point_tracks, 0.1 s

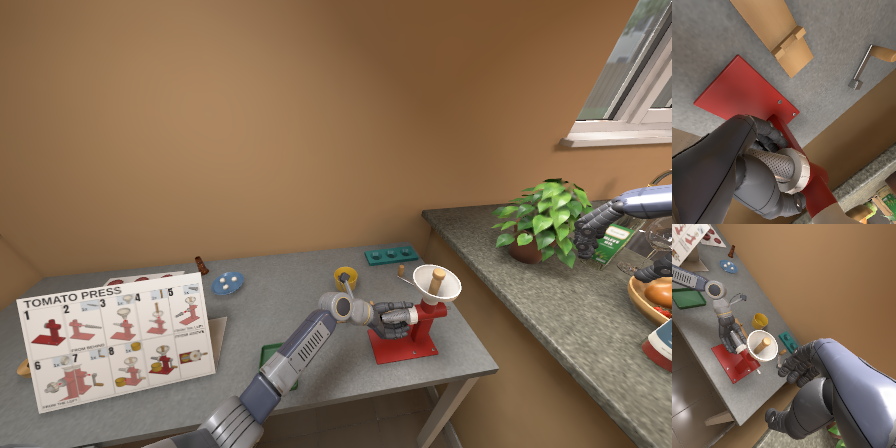R 399 52 319, 0 84 54, -56 -44 70, 42, tips 15 18 124, 21 76 125, 4 75 126, -12 76 122, -28 78 109. L 204 259 654, 99 -10 9, -2 -77 -64, 61, tips 15 -9 125, 21 -85 125, 4 -85 126, -12 -85 122, -28 -87 109. Base. Camera 722, 0 -84 -54
0: (685.4, 180.0, 0.255)
1: (648.1, 272.7, 0.298)
2: (585.3, 248.2, 0.341)
3: (0.015, 0.018, 0.124)
4: (0.021, 0.076, 0.125)
5: (0.004, 0.075, 0.126)
6: (-0.012, 0.076, 0.122)
7: (-0.028, 0.078, 0.109)
10: (364.5, 317.2, 0.644)
11: (407.3, 304.1, 0.629)
12: (402.4, 318.4, 0.680)
13: (0.015, -0.009, 0.125)
14: (0.021, -0.085, 0.125)
15: (0.004, -0.085, 0.126)
16: (-0.012, -0.085, 0.122)
17: (-0.028, -0.087, 0.109)
base: (0.000, 0.000, 0.000)

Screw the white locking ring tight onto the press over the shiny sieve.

0: (686.2, 180.1, 0.254)
1: (648.6, 272.9, 0.297)
2: (585.7, 248.4, 0.341)
5: (0.003, 0.076, 0.126)
6: (-0.012, 0.075, 0.121)
10: (364.2, 316.7, 0.646)
11: (404.4, 299.5, 0.648)
12: (404.4, 323.4, 0.665)
13: (0.015, -0.010, 0.125)
14: (0.021, -0.083, 0.125)
15: (0.004, -0.082, 0.126)
16: (-0.012, -0.083, 0.122)
17: (-0.028, -0.085, 0.109)
